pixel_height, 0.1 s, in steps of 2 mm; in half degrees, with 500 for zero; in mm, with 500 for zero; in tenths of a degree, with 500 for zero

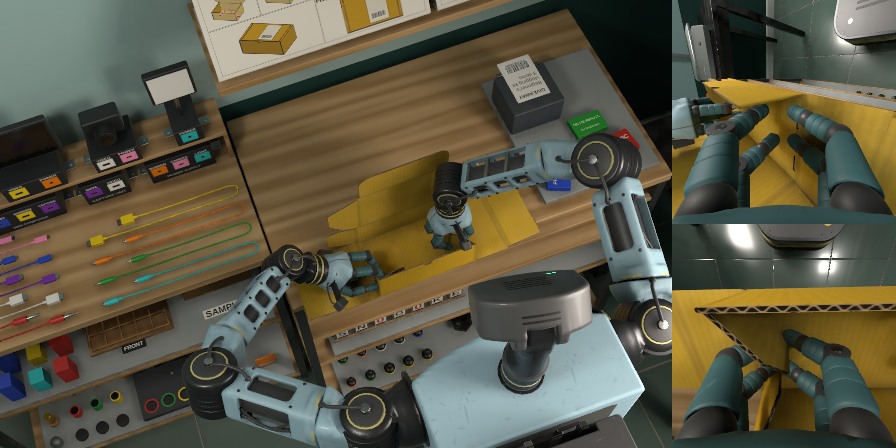R 109 1667 841, 1 100 0, -94 1 -34, 0, tips 18 -9 130, 19 6 130, -19 2 128, -19 -13 130. L -51 1654 751, 75 64 17, -60 76 -25, 19, tips 18 11 131, 19 -24 135, -19 -12 132, -19 12 131. Base. Camera 2504, -7 88 47, 100 8 0

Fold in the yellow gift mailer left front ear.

R446238414500501501500t501511496i500486493m500491495r500515494 L354280426503499500496t500500500i500505498m500501499r500500500
